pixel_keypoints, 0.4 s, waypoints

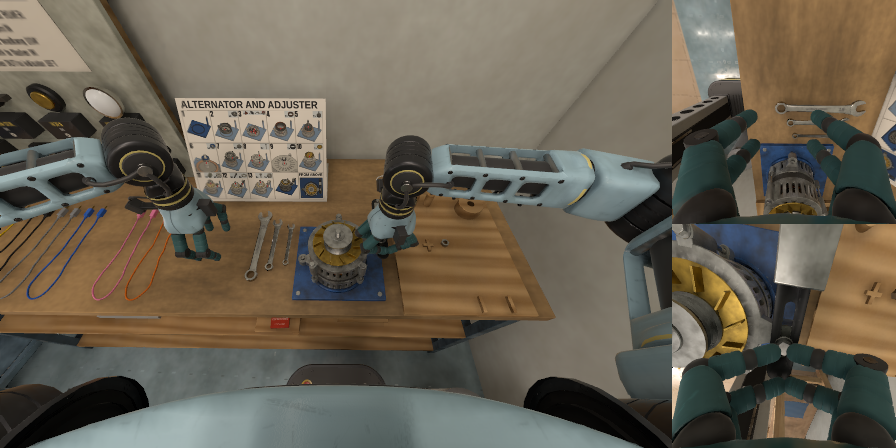R 104 51 511, 1 60 80, 99 -13 9, 4, tips 19 -10 108, 19 10 108, -19 6 108, -19 -6 108. L -258 34 485, 0 58 82, 1 -82 58, 55, tips 19 35 132, 19 -36 131, -19 -35 131, -19 35 131. Base. Head 0 54. Camera 578, 0 -58 -81

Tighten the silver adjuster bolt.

R549479510535526519540534500t500505498i500493496m500493495r500507495 L345467500380503496370545504t500501500i500500500m500500500r500500500 B500500500 E500500
